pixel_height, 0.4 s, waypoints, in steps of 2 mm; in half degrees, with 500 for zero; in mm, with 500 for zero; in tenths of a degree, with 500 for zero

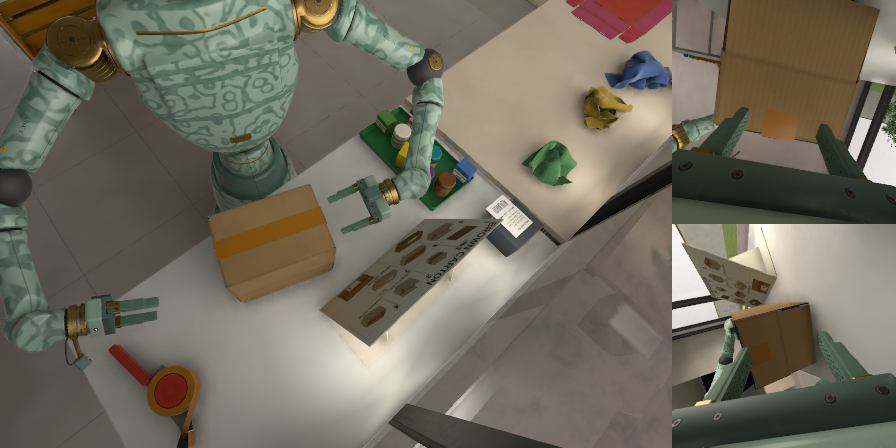R -377 850 143, 88 41 25, -37 91 -19, 79. L 46 843 384, -91 20 -36, 37 -1 -93, 81. Base. Camera 1765, 4 92 39, 100 -5 0

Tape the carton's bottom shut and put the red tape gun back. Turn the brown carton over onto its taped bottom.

R165292460555508504500 L338213461500500500500 B500500500
